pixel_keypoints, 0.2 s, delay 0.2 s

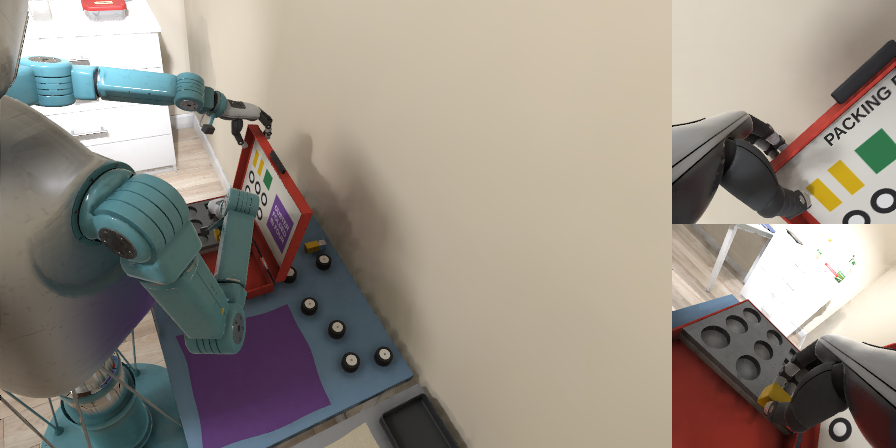R -308 20 1143, -17 67 73, -49 -69 52, 17, tips 15 31 124, 21 63 125, 4 63 125. L -220 -232 1170, 11 57 82, -88 44 -19, 50, tips 15 -14 124, 21 -79 125, 4 -79 125. Base. Camera 986, 16 -68 -72

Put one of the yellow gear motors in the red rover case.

R374425562377477561375469554t501515496i500491497m500494498 L406320500408379501429365499t500500500i500501500m500500500 B500500500
